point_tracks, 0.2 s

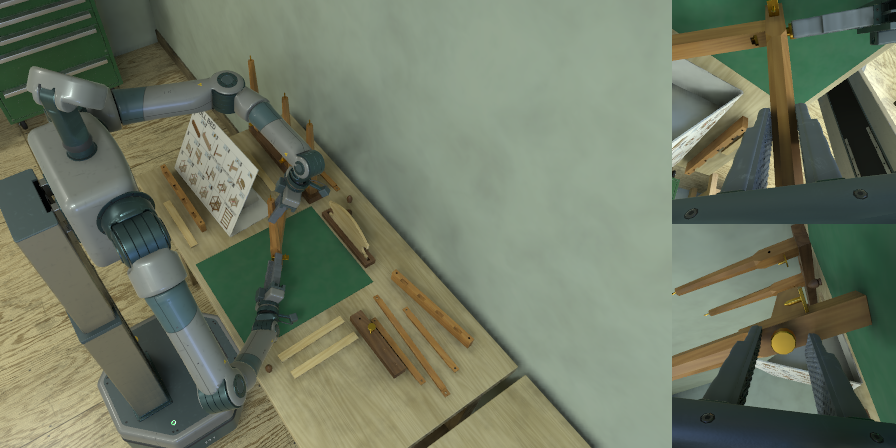R -203 122 1894, 5 -80 60, -48 50 72, 46. L -193 -28 1758, -46 53 72, -5 79 -61, 24. Base. Camera 2448, 2 -60 -80
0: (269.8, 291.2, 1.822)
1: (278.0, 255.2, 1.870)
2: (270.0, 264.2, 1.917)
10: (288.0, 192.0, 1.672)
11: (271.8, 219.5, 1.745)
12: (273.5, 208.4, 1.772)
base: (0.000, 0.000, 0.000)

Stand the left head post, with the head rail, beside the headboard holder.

0: (274.1, 297.6, 1.797)
1: (278.9, 261.3, 1.850)
2: (272.8, 270.2, 1.891)
10: (287.9, 192.0, 1.672)
11: (272.2, 216.6, 1.752)
12: (273.0, 211.4, 1.765)
